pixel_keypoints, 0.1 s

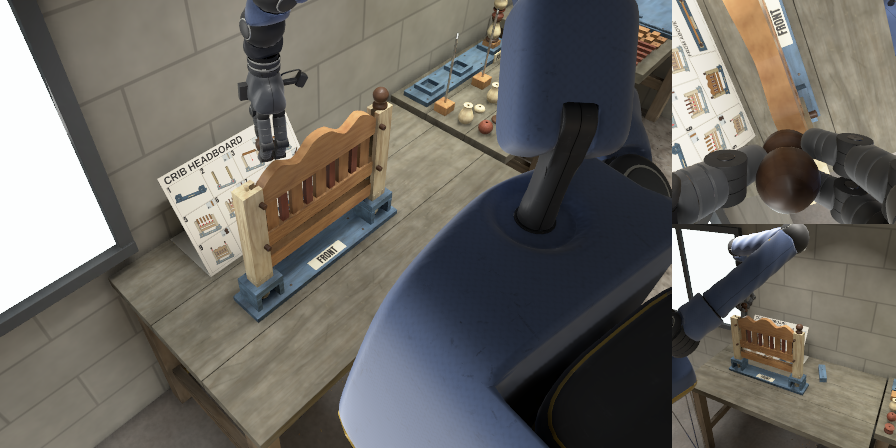R -143 -161 1123, -7 68 73, 37 69 -62, 21, tips 0 -22 176, 15 21 178, -15 22 177. Base. Camera 1889, 1 -68 -74

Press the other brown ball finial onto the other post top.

R412323478414391476415403483t500525489i500478492m500481493 B500500500
